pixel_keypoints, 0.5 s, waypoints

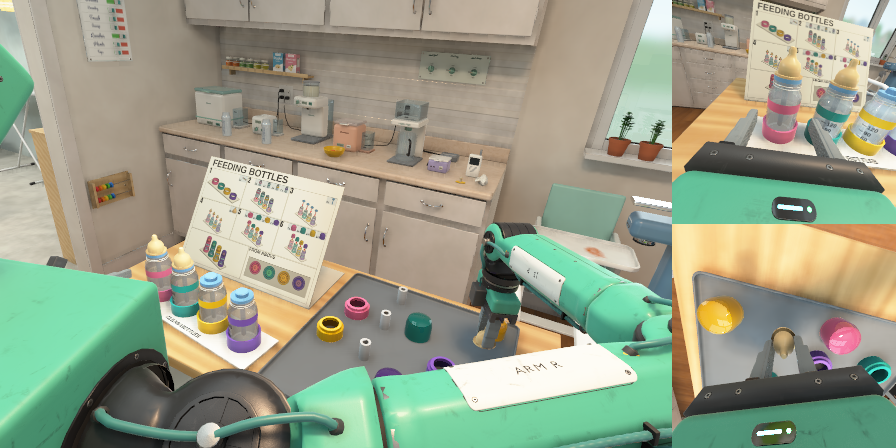R 297 221 789, -5 90 42, -8 42 -90, 30. L -441 127 880, 55 -23 80, 83 29 -48, 76. Base. Camera 585, 6 -91 -42

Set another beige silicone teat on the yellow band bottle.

R558539499546608494556628504 L244616501
